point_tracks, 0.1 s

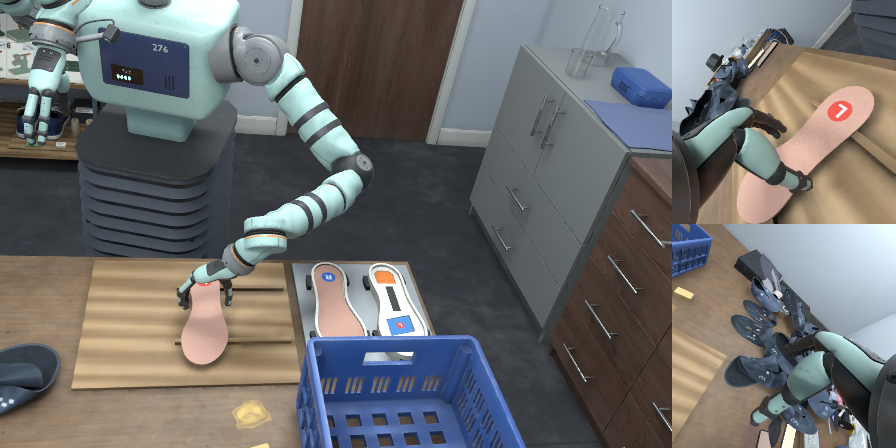R -442 -156 1043, -16 80 58, -10 57 -81, 81, tips 13 -10 103, 18 89 104, 3 90 105. L -252 151 1309, -16 80 58, 97 3 23, 68, tips 12 1 105, 18 -79 106, 3 -80 105. Base. Camera 961, 16 -80 -58
0: (44.1, 50.0, 0.974)
1: (65.2, 109.0, 1.084)
2: (36.7, 138.1, 1.002)
3: (0.013, -0.010, 0.103)
4: (0.018, 0.089, 0.104)
5: (0.003, 0.090, 0.105)
10: (208.9, 253.0, 1.239)
11: (228.7, 300.3, 1.319)
12: (183.1, 300.3, 1.299)
13: (0.012, 0.001, 0.105)
14: (0.018, -0.079, 0.106)
15: (0.003, -0.080, 0.105)
base: (0.000, 0.000, 0.000)

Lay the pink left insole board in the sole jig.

0: (44.2, 50.0, 0.974)
1: (65.3, 109.0, 1.084)
2: (36.8, 138.1, 1.002)
10: (209.0, 256.5, 1.245)
11: (228.6, 303.4, 1.324)
12: (183.4, 303.5, 1.305)
14: (0.018, -0.079, 0.105)
